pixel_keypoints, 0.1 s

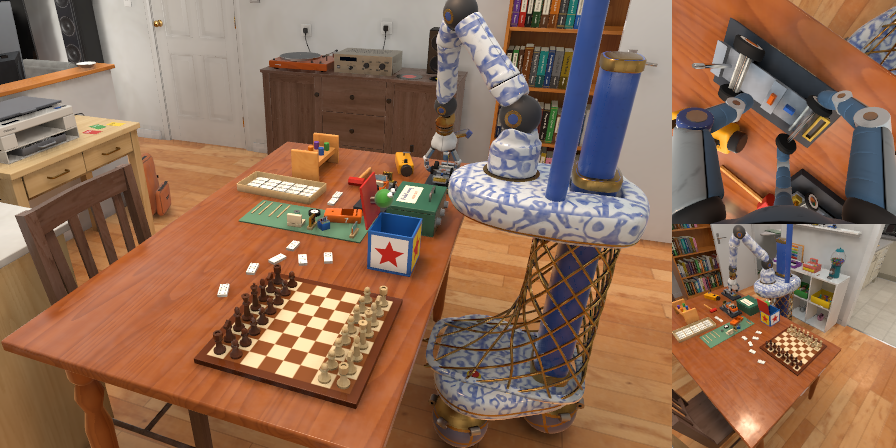R 391 -214 1887, 11 71 70, -32 69 -65, 83, tips 0 -47 147, 44 24 147, -44 24 147. Base. Camera 760, 0 -89 -46

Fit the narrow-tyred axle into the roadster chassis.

R606373501607402498603424504t500500500i465495492m535495492
